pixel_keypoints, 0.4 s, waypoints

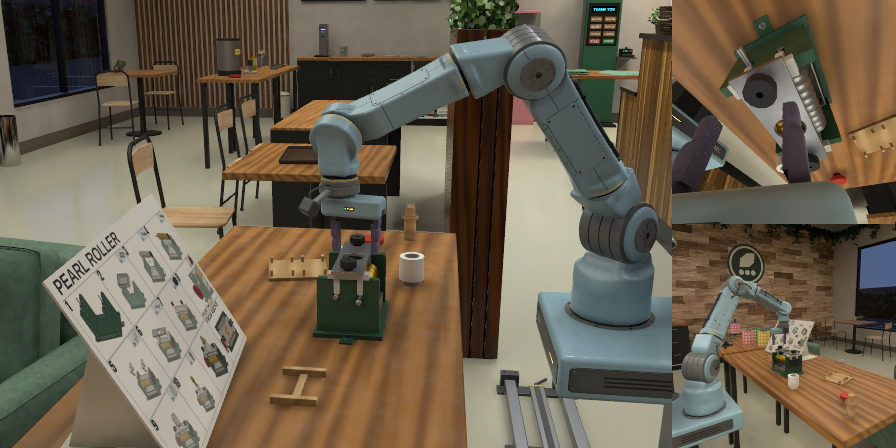R 7 34 1264, 1 96 26, -94 -9 34, 58. Base. Camera 547, 0 -96 -27

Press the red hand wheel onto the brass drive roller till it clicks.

R526400578537503554499489576 B500500500
